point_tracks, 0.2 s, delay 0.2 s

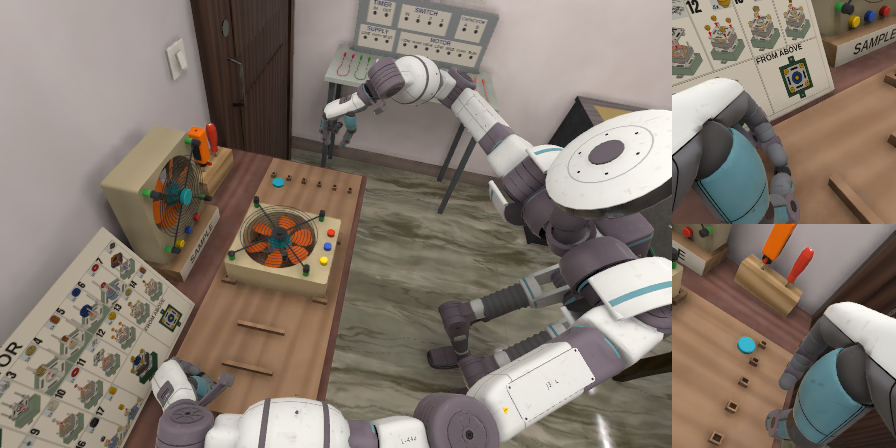R -2 -265 1149, -11 65 75, -98 -21 4, 13, tips 22 34 153, 23 82 154, 9 54 93. L -301 338 799, 12 30 95, 88 42 -24, 2, tips 24 -41 133, 28 -70 136, 9 -55 82. Base. Camera 1697, 11 -66 -74
0: (338.8, 106.4, 1.059)
1: (339.5, 141.1, 1.149)
2: (329.4, 139.0, 1.150)
3: (0.022, 0.034, 0.153)
4: (0.023, 0.082, 0.154)
5: (0.009, 0.054, 0.093)
10: (169.8, 381.4, 0.686)
11: (203.3, 377.6, 0.797)
12: (195.7, 372.6, 0.802)
13: (0.024, -0.041, 0.133)
14: (0.028, -0.070, 0.136)
15: (0.009, -0.055, 0.082)
base: (0.000, 0.000, 0.000)

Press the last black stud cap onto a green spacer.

0: (338.8, 106.4, 1.059)
1: (339.6, 141.1, 1.149)
2: (329.4, 139.0, 1.150)
4: (0.023, 0.081, 0.154)
10: (167.9, 399.9, 0.682)
11: (203.8, 377.3, 0.799)
12: (195.9, 373.9, 0.802)
13: (0.024, -0.044, 0.132)
14: (0.028, -0.067, 0.134)
15: (0.009, -0.055, 0.083)
